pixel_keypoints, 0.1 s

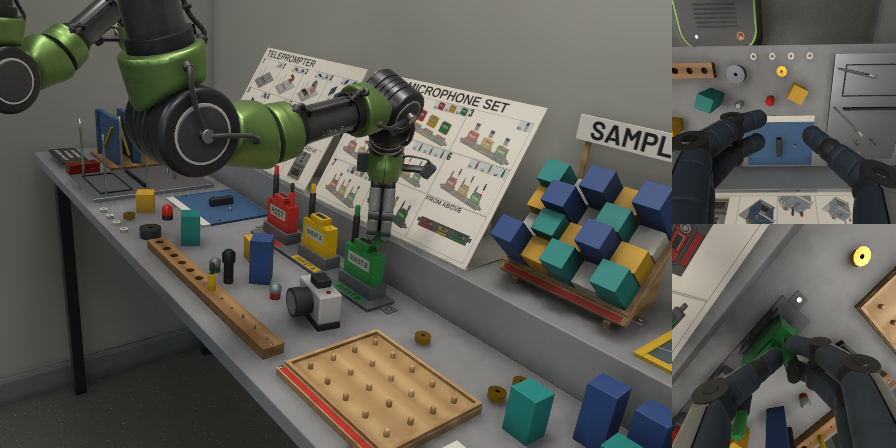R 73 14 1020, -7 96 27, -7 26 -96, 1, tips 0 -8 146, 12 11 147, -12 8 147. L -421 -270 1244, -8 93 35, -52 -34 79, 31, tips 0 25 145, 12 -23 147, -12 -24 146. Base. Camera 501, 8 -93 -36

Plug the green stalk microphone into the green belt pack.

R547409501541510499541514504t500503499i500494498m500499500 L298218500297304498302310502t500500500i500500500m500501500
